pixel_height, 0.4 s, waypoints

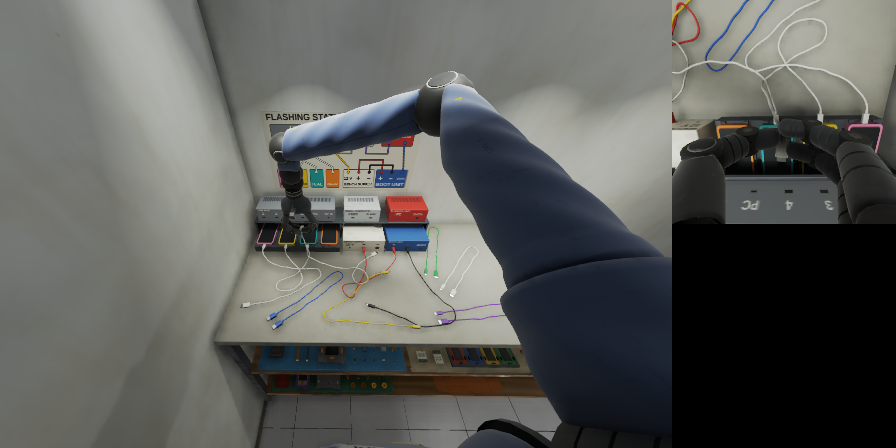R -145 613 677, 1 100 1, -100 1 9, 2, tips 0 -16 160, 15 3 159, -15 14 161. Base. Camera 759, 0 65 76, 100 0 0

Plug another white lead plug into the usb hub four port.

R300225137501495500498t500511493i500495497m500490496 B500500500
